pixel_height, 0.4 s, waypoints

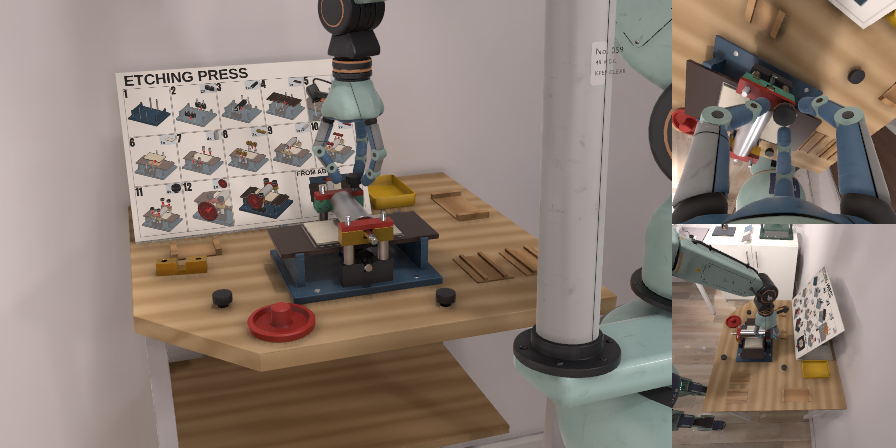R 20 350 1114, 0 100 0, 97 0 23, 38, tips 0 -27 147, 24 14 147, -23 14 147. Base. Camera 482, -1 36 93, 100 2 0

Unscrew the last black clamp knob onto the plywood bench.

R353174129500596500488t500507500i495497500m504497500 B500500500
